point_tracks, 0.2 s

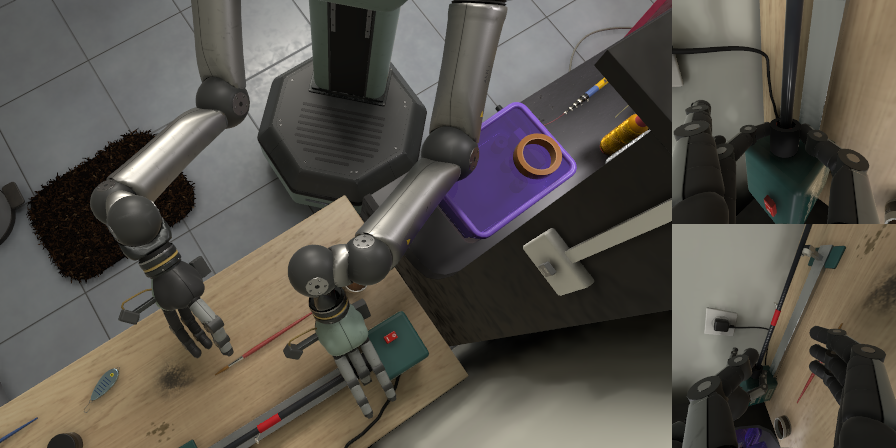R -198 193 857, 45 85 27, -59 6 80, 59, tips 0 -39 145, 23 38 147, 0 38 147, -23 38 147. L 38 246 905, 30 76 58, -37 -46 80, 26, tips 0 24 144, 23 -86 142, 0 -20 145, -23 -78 145. Camera 1011, 1 -26 -97
0: (173.7, 281.3, 0.824)
1: (223.4, 344.9, 0.825)
2: (203.7, 338.8, 0.888)
3: (0.000, -0.039, 0.145)
4: (0.023, 0.038, 0.147)
5: (0.000, 0.038, 0.147)
6: (-0.023, 0.038, 0.147)
10: (336.1, 320.3, 0.835)
11: (351.7, 356.9, 0.923)
12: (362.6, 375.3, 0.886)
13: (0.000, 0.024, 0.144)
14: (0.023, -0.086, 0.142)
15: (0.000, -0.020, 0.145)
16: (-0.023, -0.078, 0.145)

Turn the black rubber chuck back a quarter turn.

0: (173.7, 281.3, 0.824)
1: (223.6, 344.9, 0.824)
2: (203.7, 338.8, 0.889)
3: (0.000, -0.040, 0.145)
10: (340.5, 331.1, 0.818)
11: (353.7, 359.2, 0.915)
12: (362.1, 373.4, 0.893)
13: (0.000, -0.005, 0.131)
15: (0.000, 0.018, 0.123)
